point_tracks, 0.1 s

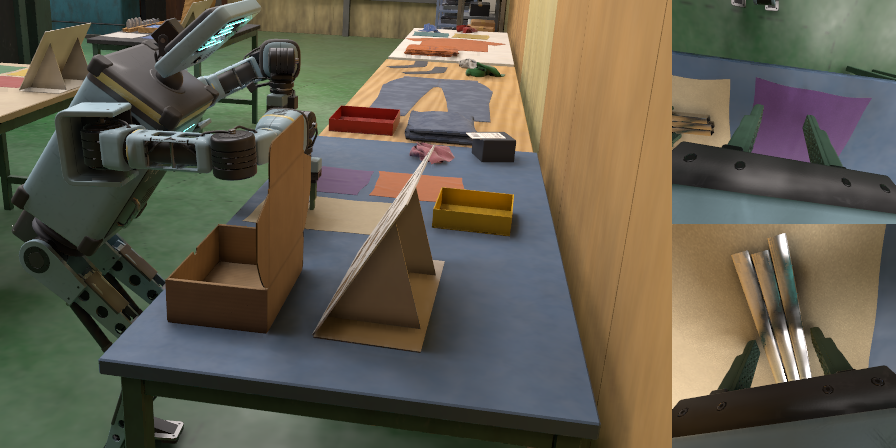R -98 -53 2019, -3 94 33, -98 -9 16, 64. L -156 -253 2219, -4 94 35, 28 -32 90, 50. Base. Camera 662, 3 -94 -34
0: (297.7, 157.5, 1.979)
1: (313.0, 204.0, 2.012)
2: (281.3, 201.3, 2.025)
10: (280.3, 91.7, 2.178)
11: (284.0, 131.2, 2.251)
12: (275.5, 136.6, 2.188)
base: (0.000, 0.000, 0.000)

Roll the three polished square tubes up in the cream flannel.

0: (298.0, 151.8, 1.973)
1: (313.4, 198.5, 2.007)
2: (281.6, 195.9, 2.020)
10: (279.8, 94.9, 2.170)
11: (284.6, 134.6, 2.243)
12: (273.9, 139.9, 2.181)
